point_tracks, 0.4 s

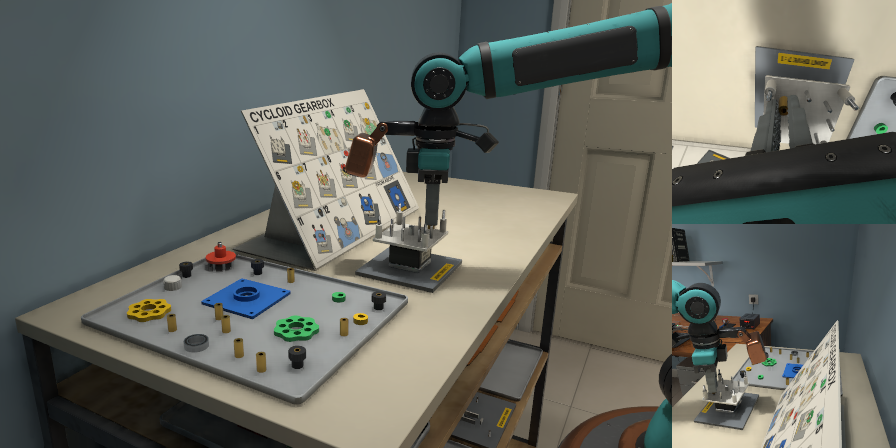R 162 -13 982, 1 95 32, -19 32 -93, 10. Base. Camera 399, 0 -95 -32
0: (434.1, 145.2, 0.943)
1: (431.0, 212.5, 0.996)
2: (430.4, 218.0, 0.968)
base: (0.000, 0.000, 0.000)

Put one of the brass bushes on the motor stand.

0: (434.2, 149.5, 0.946)
1: (431.0, 217.2, 0.994)
2: (430.7, 220.9, 0.976)
